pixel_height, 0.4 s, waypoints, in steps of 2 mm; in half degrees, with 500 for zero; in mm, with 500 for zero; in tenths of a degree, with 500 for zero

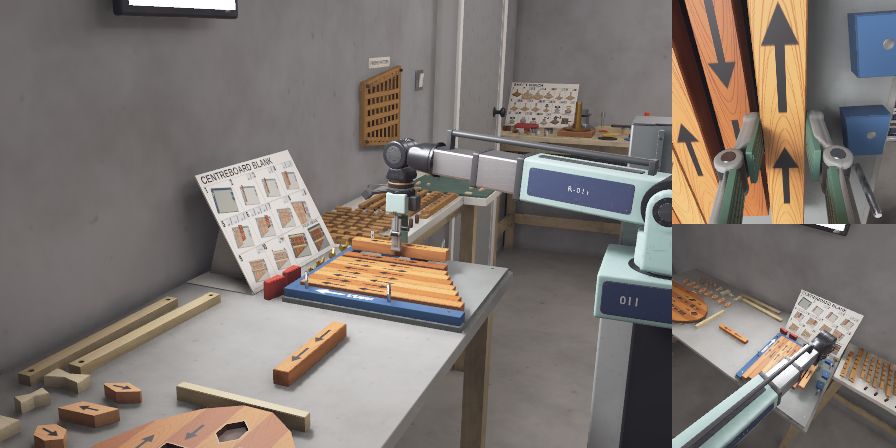R 160 511 1739, 0 100 0, 45 0 89, 29. Base. Camera 1440, 0 26 97, 100 0 0

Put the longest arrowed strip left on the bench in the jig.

R396254451500497500489 B500500500
